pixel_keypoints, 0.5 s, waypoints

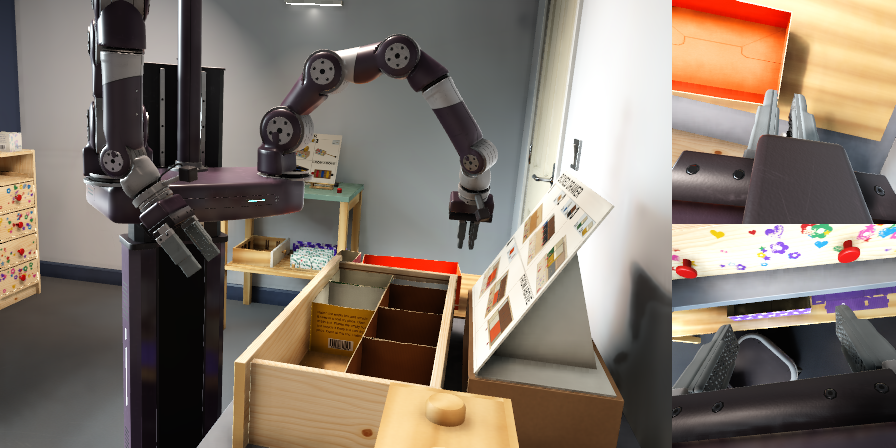R -241 63 1098, 59 80 9, -13 20 -97, 94. L 305 42 1445, -1 83 55, 99 8 -11, 14. Base. Camera 498, 6 -98 -21

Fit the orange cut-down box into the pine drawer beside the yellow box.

R324471500 L627503545629564544614562544 B500500500
